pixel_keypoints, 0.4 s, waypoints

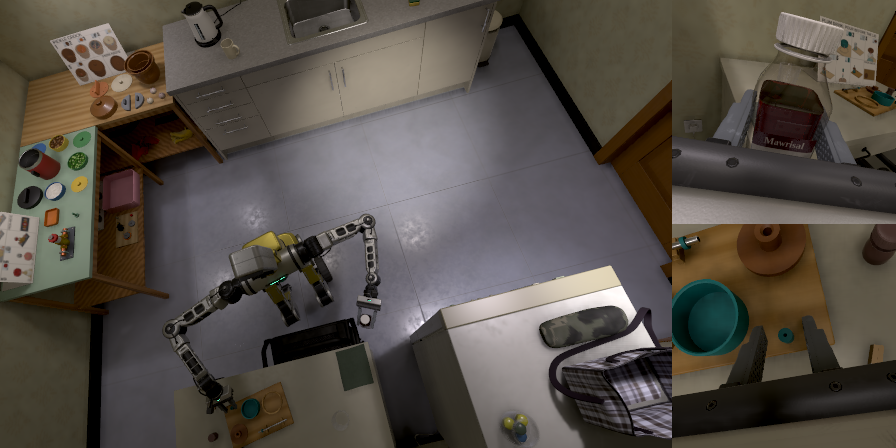R -493 859 1629, 34 80 50, -91 41 -2, 37. L 133 455 1586, -21 93 -32, -97 -15 19, 55. Base. Camera 1795, -13 -35 -93

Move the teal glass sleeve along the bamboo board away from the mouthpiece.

R385742481405764478386770481 L533609500521645499535650501 B500500500
